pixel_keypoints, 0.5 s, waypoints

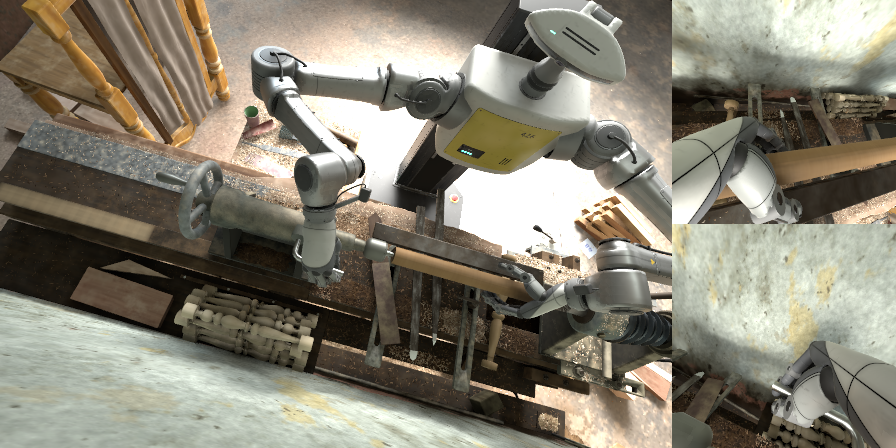R -5 108 723, 18 52 83, -23 84 -48, 3, tips 17 39 135, 26 59 137, 6 56 136, -11 56 132. L 386 139 791, -59 -44 68, 26 -90 -36, 64, tips 12 -11 134, 25 -91 136, 6 -91 135, -11 -92 131. Camera 1717, 11 -31 -95

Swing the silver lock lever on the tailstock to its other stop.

R480522473499560469497570472t502520493i498487495m500494497r500496500 L708629500t500500500i500500500m500500500r500500500
